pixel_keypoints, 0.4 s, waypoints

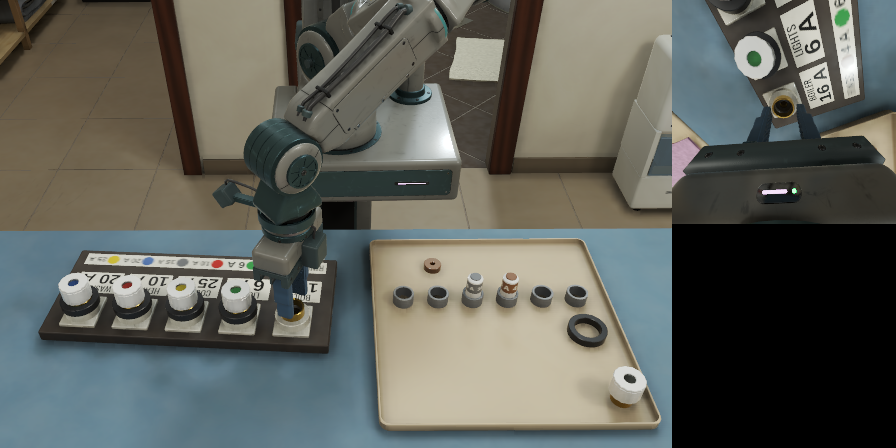R -58 98 887, 1 78 63, 36 -59 72, 35. Base. Camera 710, -1 -77 -64

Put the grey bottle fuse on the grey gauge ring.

R499457480497588481503545484 B500500500
